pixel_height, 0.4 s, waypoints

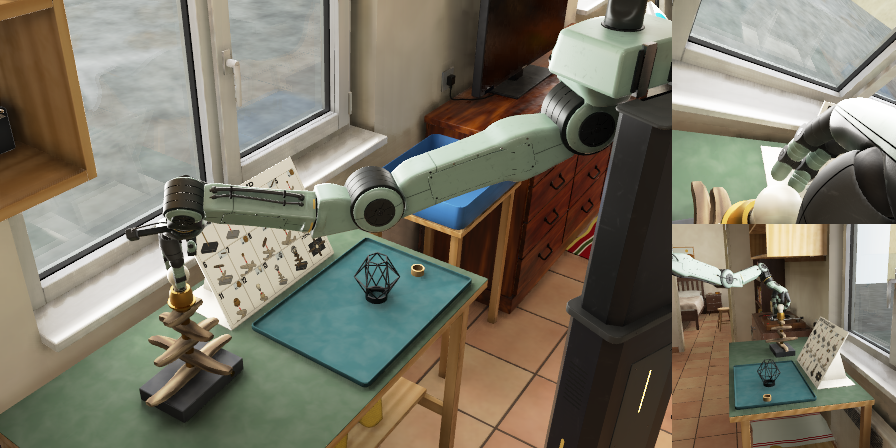R -328 887 1250, 0 100 0, -32 0 95, 51, tips 19 21 148, 31 90 150, 8 91 150, -14 49 78. Base. Camera 1196, 0 53 85, 100 0 0

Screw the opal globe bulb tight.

R176271310500495499496t500503500i500499500m500498499r500499501 B500500500
